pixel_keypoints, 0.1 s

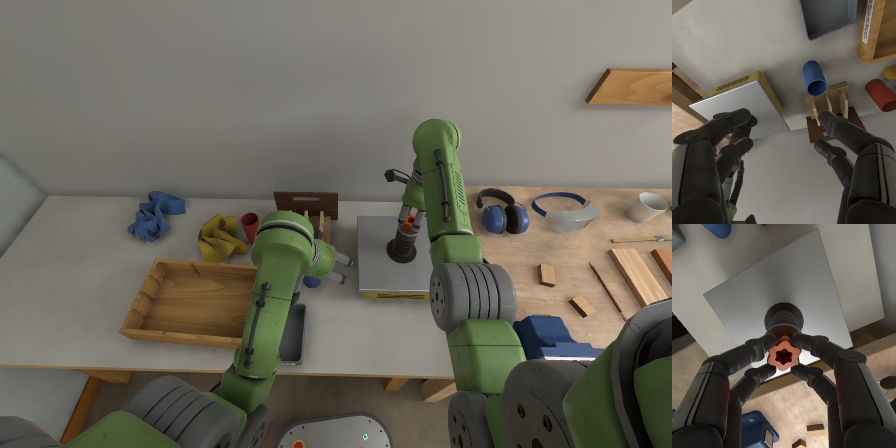R 195 -12 802, 0 59 80, 43 -72 54, 16, tips 19 -15 145, 18 17 146, -18 15 145, -18 -17 146. L -27 83 672, 18 22 96, -91 -33 25, 72, tips 18 44 147, 18 -44 147, -18 -44 147, -18 44 147. Base. Camera 788, 0 -60 -80

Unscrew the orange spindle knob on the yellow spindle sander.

R584443498575495502574486494t500522489i500467482m500470483r500536481 L472546500t500500500i500499500m500499500r500500500 B500500500
